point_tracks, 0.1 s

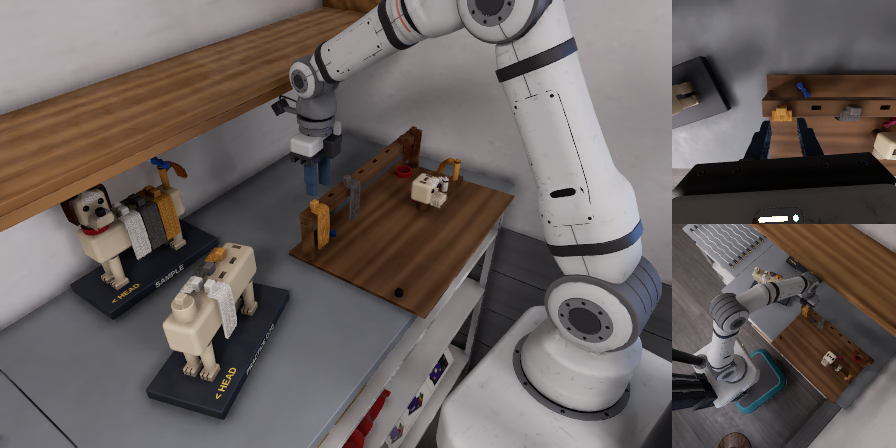R -36 -80 969, 0 79 61, 51 -53 68, 35. Base. Camera 699, -2 -80 -60
0: (315.3, 128.9, 0.896)
1: (309.5, 189.7, 0.950)
2: (324.0, 176.8, 0.988)
base: (0.000, 0.000, 0.000)

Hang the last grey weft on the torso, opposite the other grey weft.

0: (330.8, 120.8, 0.935)
1: (323.6, 179.3, 0.991)
2: (337.8, 167.5, 1.027)
